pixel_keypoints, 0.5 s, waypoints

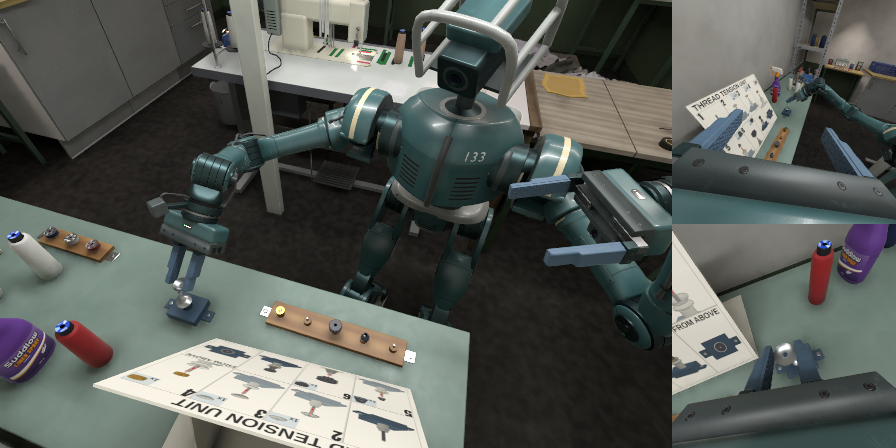R -288 105 634, -32 94 9, -90 -33 28, 29. L 252 -5 429, -98 12 14, 2 -69 73, 110. Base. Camera 1509, 2 -67 -74

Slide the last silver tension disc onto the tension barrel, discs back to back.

R359502523348596526332582525 L803475500 B500500500
